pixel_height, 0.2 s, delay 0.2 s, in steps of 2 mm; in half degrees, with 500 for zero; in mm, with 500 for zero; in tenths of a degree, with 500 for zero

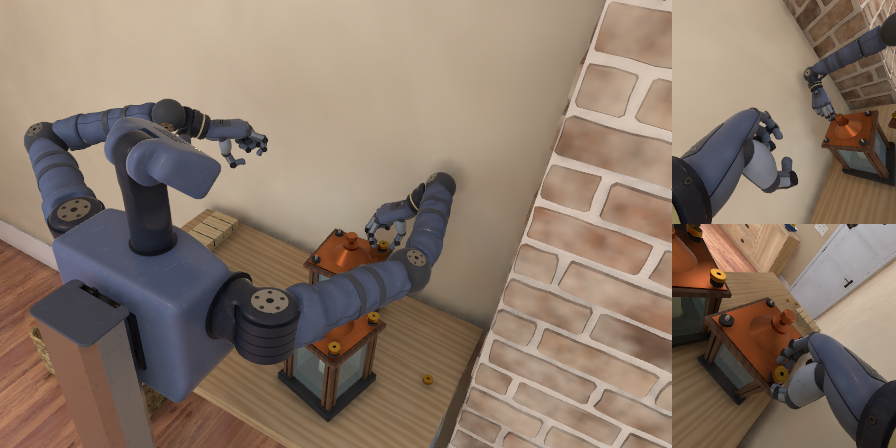R 192 919 1131, -6 100 1, -99 -6 16, 32, tips 15 23 124, 24 70 125, 6 70 126, -10 40 66, -21 39 59. L -152 712 1167, 46 88 11, -85 47 -22, 18, tips 17 -24 106, 17 -70 108, 6 -44 74, -10 -40 66, -21 -39 60. Base. Camera 1994, 4 61 79, 100 -7 0

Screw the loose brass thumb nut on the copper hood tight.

R383242537500501499491t500504501i500495500m500494500l500500500 L252159641500500500499t500501500i500500500m500500500r500500500l501500499
